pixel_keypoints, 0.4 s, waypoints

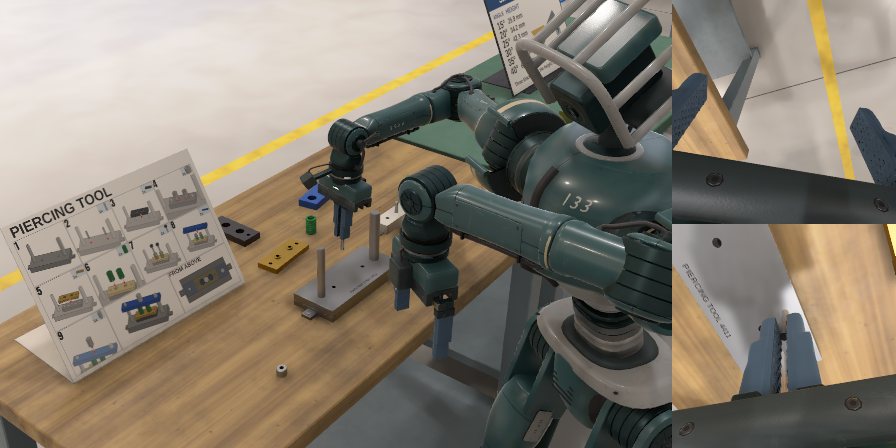R 12 15 1829, -5 88 48, -67 -38 64, 7. L 118 140 1245, 0 86 51, 37 47 -80, 110. Base. Camera 1052, 0 -86 -51

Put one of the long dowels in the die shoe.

R500467463500551465494545463 L587540500
